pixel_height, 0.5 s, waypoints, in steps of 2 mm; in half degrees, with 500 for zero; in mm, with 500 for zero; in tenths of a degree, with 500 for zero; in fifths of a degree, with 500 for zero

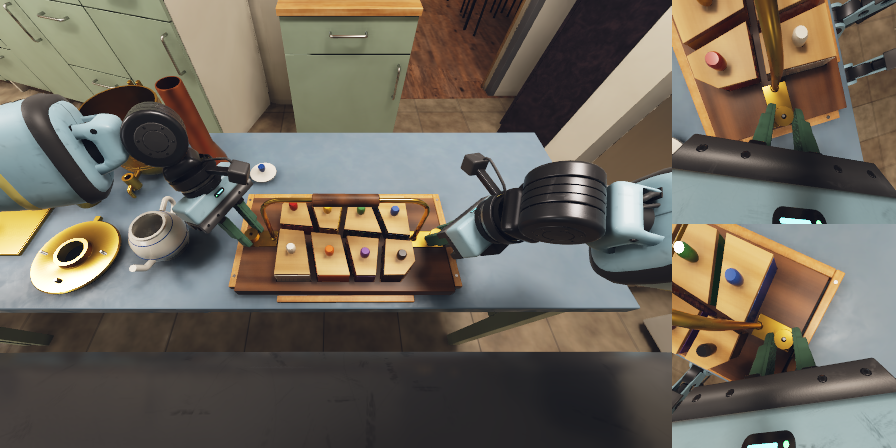R 188 415 231, -25 91 33, 79 0 61, 23. L -157 414 233, 36 91 -19, -47 0 -88, 24. Base. Head 0 58. Camera 1199, 0 85 52, 100 0 0

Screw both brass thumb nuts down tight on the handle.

R437235392498573500477 L251231393501609500476 B500500500 E500500
